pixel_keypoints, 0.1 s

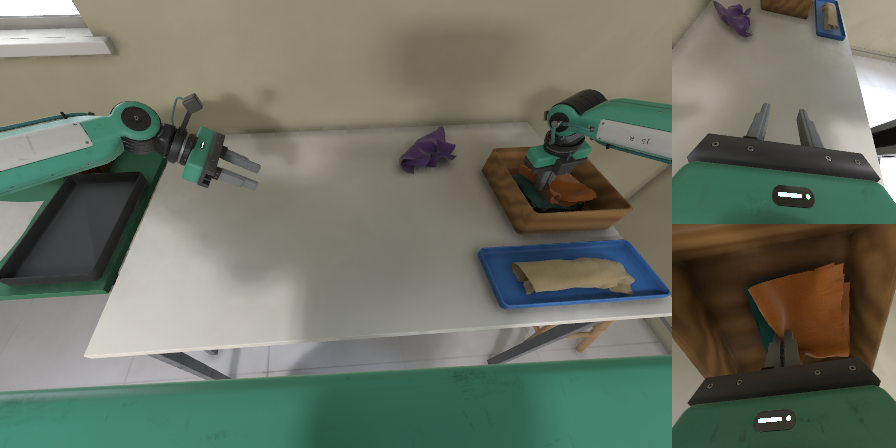R 536 -104 725, 26 57 78, 96 -20 -17, 3. L -175 -101 589, 81 30 49, 6 80 -59, 40. Head -3 53. Camera 572, 0 -60 -80

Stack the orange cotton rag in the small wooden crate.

R718385501692441503708438501 L356390500415442500418412500
